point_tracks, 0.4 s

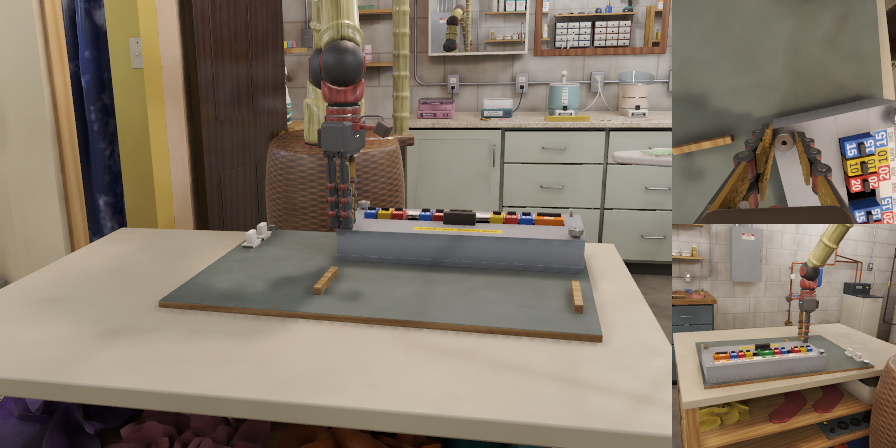R 18 -16 1316, 2 97 25, 43 -24 87, 29. Camera 410, -3 -97 -25
0: (343.2, 150.8, 1.285)
1: (339.0, 217.4, 1.294)
2: (349.9, 211.5, 1.337)

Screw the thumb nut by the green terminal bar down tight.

0: (342.8, 150.8, 1.285)
1: (351.6, 216.9, 1.295)
2: (337.4, 212.0, 1.335)
